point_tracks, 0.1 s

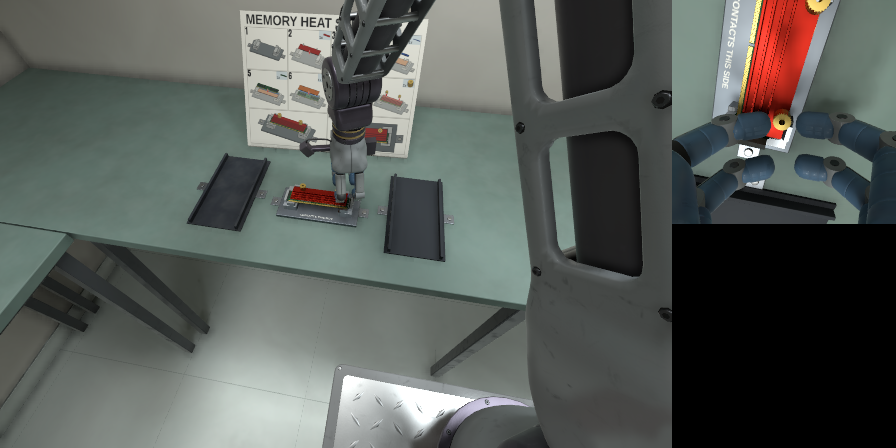R 22 -74 679, 0 59 81, -12 -80 58, 17, tips 19 -16 130, 18 16 130, -18 15 130, -18 -15 130. Camera 546, 0 -59 -81
0: (347.0, 146.4, 0.582)
1: (346.2, 195.5, 0.669)
2: (343.9, 183.2, 0.690)
3: (0.019, -0.016, 0.130)
4: (0.018, 0.016, 0.130)
5: (-0.018, 0.015, 0.130)
6: (-0.018, -0.015, 0.130)

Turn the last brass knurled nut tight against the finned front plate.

0: (344.6, 143.5, 0.587)
1: (348.2, 191.6, 0.675)
2: (338.1, 181.7, 0.693)
3: (0.019, -0.017, 0.130)
4: (0.018, 0.017, 0.130)
5: (-0.018, 0.016, 0.131)
6: (-0.018, -0.015, 0.131)
